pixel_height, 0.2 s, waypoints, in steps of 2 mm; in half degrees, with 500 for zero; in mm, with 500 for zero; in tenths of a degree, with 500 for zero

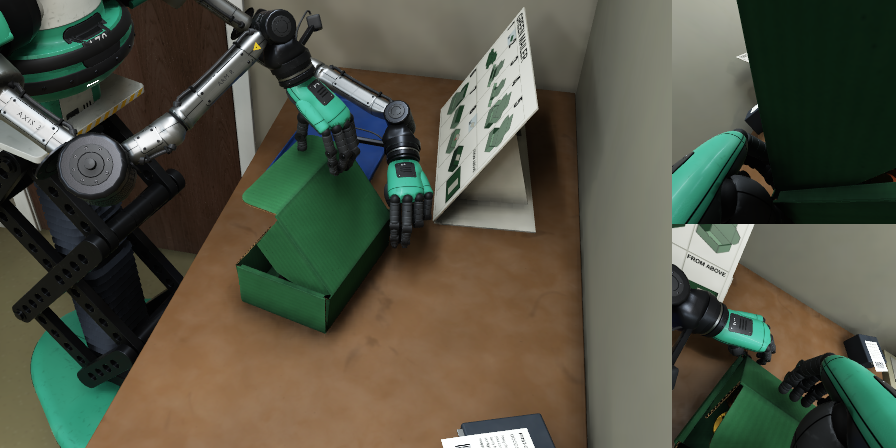R -22 664 991, -14 99 6, 88 15 -45, 60, tips 15 9 125, 21 84 125, 4 84 125, -12 84 122, -27 87 110. L 109 828 967, 1 91 -42, -5 42 91, 10, tips 14 -34 124, 24 -59 125, 6 -59 126, -10 -40 66, -22 -39 59. Base. Camera 1656, 0 64 77, 100 0 0

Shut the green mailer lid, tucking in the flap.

R325175473499500498491t500501500i500501500m500500500r500500500l500500500 L398237414500499500501t501500500i500500500m500500499r500500500l500500501 B500500500
